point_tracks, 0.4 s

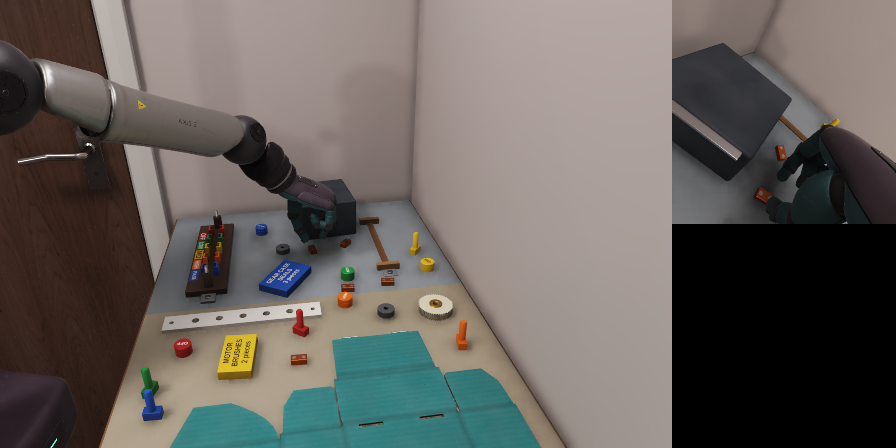R -41 19 949, 2 86 51, 95 -18 27, 9, tips 15 30 124, 15 64 125, 6 44 74, -10 40 66, -21 39 60. Base. Camera 483, -3 -89 -45
0: (310.1, 174.5, 0.888)
1: (305.5, 234.6, 0.945)
2: (320.5, 231.8, 0.953)
3: (0.015, 0.030, 0.124)
4: (0.015, 0.064, 0.125)
5: (0.006, 0.044, 0.074)
6: (-0.010, 0.040, 0.066)
7: (-0.021, 0.039, 0.060)
base: (0.000, 0.000, 0.000)

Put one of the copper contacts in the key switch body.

0: (308.5, 175.8, 0.892)
1: (304.0, 235.7, 0.949)
2: (318.9, 232.7, 0.957)
3: (0.015, 0.029, 0.124)
4: (0.015, 0.064, 0.126)
5: (0.006, 0.043, 0.074)
6: (-0.010, 0.040, 0.065)
7: (-0.021, 0.039, 0.059)
